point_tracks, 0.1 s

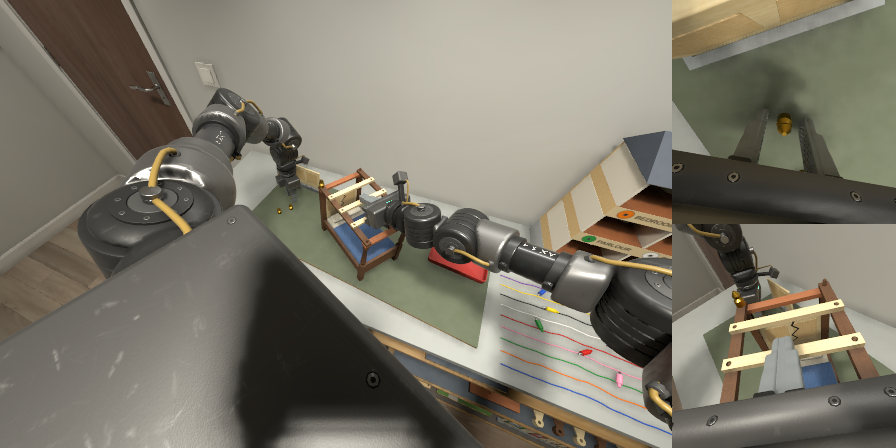R 78 -70 661, -48 -35 81, 85 -42 32, 0. L -179 -114 974, -2 61 79, 52 68 -52, 35. Base. Head 46 53. Camera 1533, 0 -60 -80
0: (392.8, 211.3, 0.564)
1: (360.6, 199.1, 0.658)
2: (366.5, 196.3, 0.664)
10: (286.7, 171.7, 0.879)
11: (293.8, 199.1, 0.960)
12: (288.0, 190.8, 0.988)
base: (0.000, 0.000, 0.000)
head: (0.804, 0.926)

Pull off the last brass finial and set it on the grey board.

0: (391.8, 213.7, 0.576)
1: (360.5, 203.1, 0.672)
2: (366.4, 200.3, 0.678)
10: (287.0, 171.1, 0.880)
11: (294.1, 198.6, 0.960)
12: (288.2, 190.3, 0.989)
